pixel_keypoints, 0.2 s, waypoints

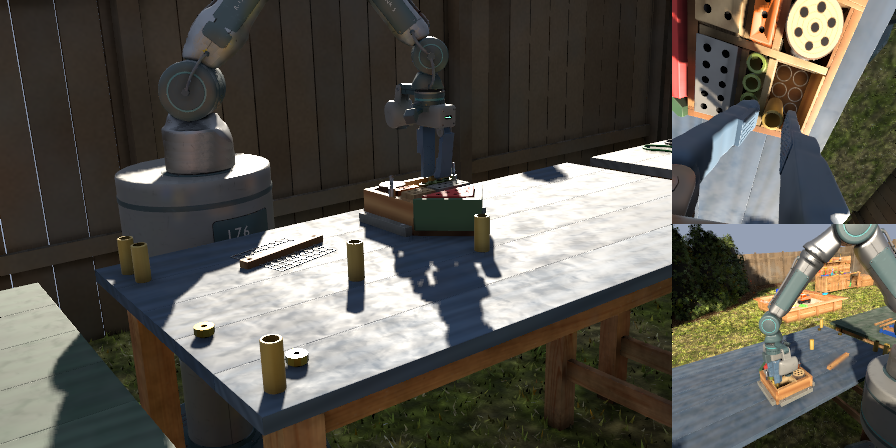R 204 -114 1605, 4 96 29, -55 -22 80, 32. Base. Camera 1191, -5 -96 -28

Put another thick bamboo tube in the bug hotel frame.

R592327496600411496584407496 B500500500
